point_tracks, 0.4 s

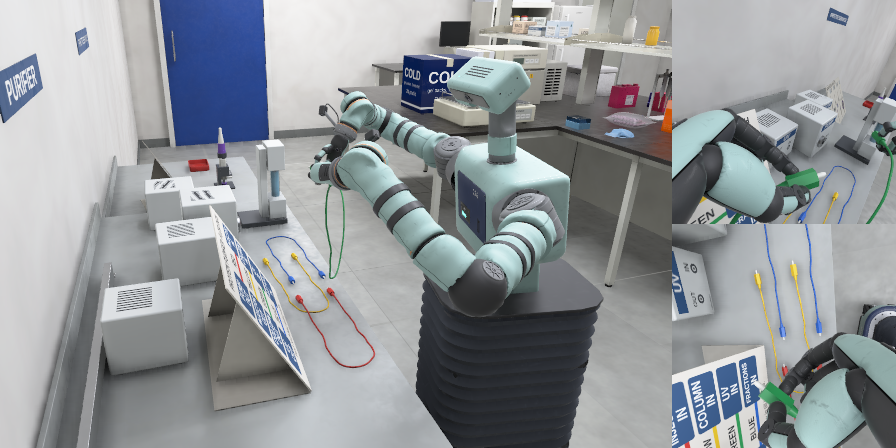R -54 -141 1388, -61 55 -57, 6 75 66, 3, tips 15 29 90, 16 50 91, 5 38 54. L -10 -93 1137, 19 19 96, 97 11 -21, 3, tips 13 -28 104, 14 -49 106, 5 -38 54. Base. Camera 1582, 1 -92 -39
0: (341.9, 147.2, 1.457)
1: (313.9, 165.3, 1.381)
2: (314.7, 172.4, 1.396)
3: (0.015, 0.029, 0.090)
4: (0.016, 0.050, 0.091)
5: (0.005, 0.038, 0.054)
10: (317.9, 163.2, 1.021)
11: (335.4, 180.2, 1.135)
12: (324.9, 179.2, 1.139)
13: (0.013, -0.028, 0.104)
14: (0.014, -0.049, 0.106)
15: (0.005, -0.038, 0.054)
base: (0.000, 0.000, 0.000)

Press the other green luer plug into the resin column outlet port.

0: (341.8, 147.2, 1.458)
1: (313.9, 165.7, 1.383)
2: (314.6, 171.9, 1.396)
3: (0.015, 0.032, 0.089)
4: (0.016, 0.047, 0.090)
5: (0.005, 0.038, 0.053)
10: (317.7, 162.8, 1.022)
11: (334.6, 179.9, 1.136)
12: (325.5, 179.1, 1.140)
13: (0.013, -0.034, 0.102)
14: (0.015, -0.042, 0.104)
15: (0.005, -0.037, 0.055)
base: (0.008, -0.129, -0.019)
